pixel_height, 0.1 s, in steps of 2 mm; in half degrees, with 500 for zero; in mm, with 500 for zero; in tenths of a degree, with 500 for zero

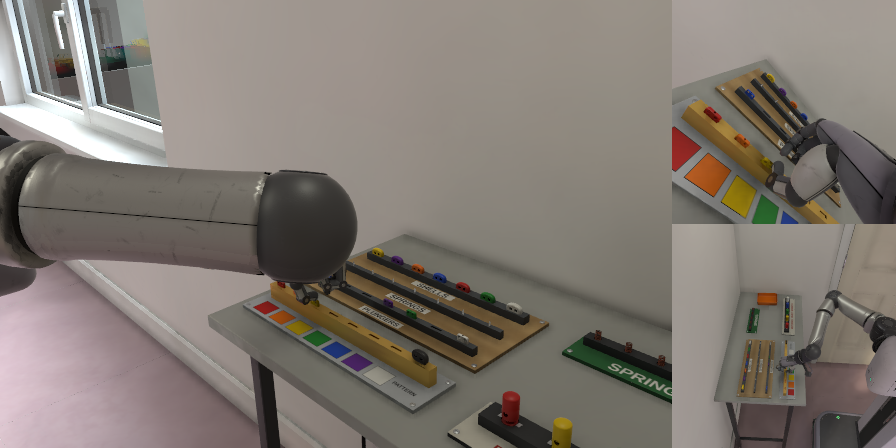R -41 445 823, 8 99 7, 82 -11 56, 3, tips 15 27 90, 15 50 91, 5 37 60, -8 34 53. Base. Camera 1265, -2 38 93, 100 5 0

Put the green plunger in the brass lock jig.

R348298411t500499500i500501500m500500502r500500502 B500500500
